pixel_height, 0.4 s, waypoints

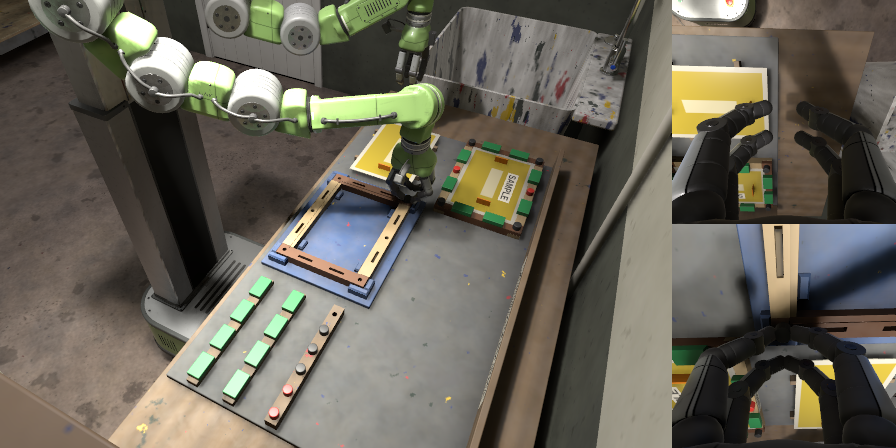R 175 755 824, 6 99 12, -89 0 45, 10, tips 18 -14 144, 18 12 143, -18 5 144, -18 -4 145. L 201 661 1167, 0 100 0, 45 0 89, 24, tips 18 20 146, 18 -20 147, -18 -20 147, -18 20 147. Base. Camera 813, 0 72 69, 100 0 0

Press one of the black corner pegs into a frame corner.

R410191059500500500504t500498500i500502501m500503500r500497500 L410077152500500500501t500500501i500500500m500500500r500500500 B500500500
